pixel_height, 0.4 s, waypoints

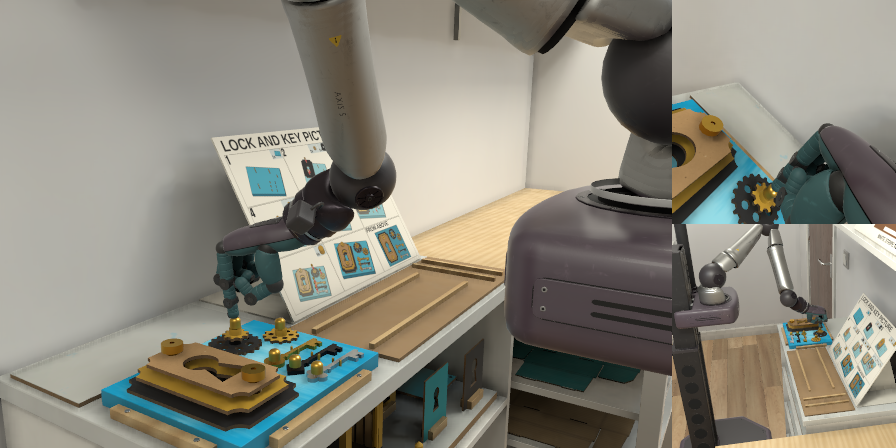R -125 278 763, -23 97 8, -92 -24 31, 0, tips 21 45 80, 17 48 125, 6 43 74, -10 40 66, -23 39 60. Base. Camera 346, 0 22 98, 100 0 0

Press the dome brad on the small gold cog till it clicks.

R236320052t500500500i500500500m500500501r500500500l500500500 B500500500
